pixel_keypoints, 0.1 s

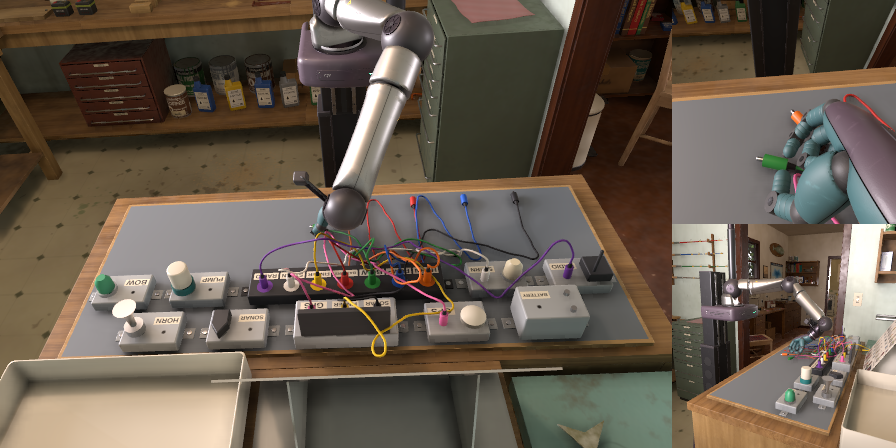R -37 3 1126, -45 51 74, 45 -59 67, 5, tips 17 31 105, 19 60 105, 6 43 73, -10 40 65, -21 39 58. Base. Camera 1708, -6 -73 -68

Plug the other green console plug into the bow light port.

R507458502479507499486496503t499496501i499506502m500500502r500500502l500500501
